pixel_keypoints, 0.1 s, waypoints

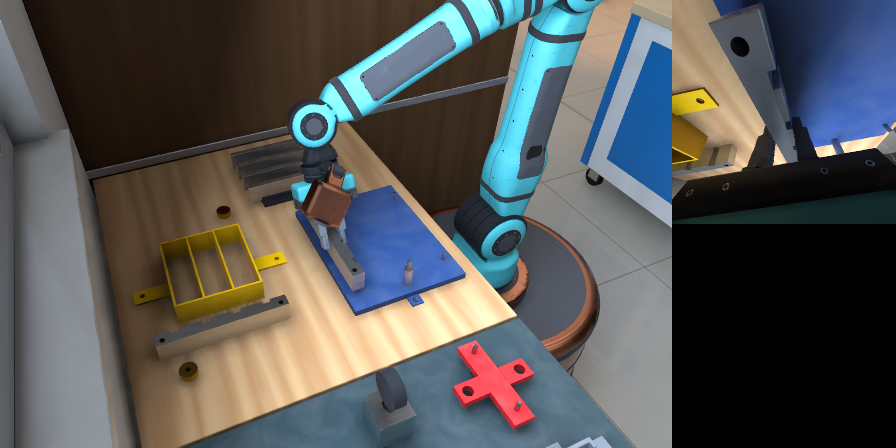R -5 30 1050, 17 94 31, 91 -27 31, 24. Camera 765, 0 -75 -66

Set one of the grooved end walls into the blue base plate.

R485431501492524504501519497
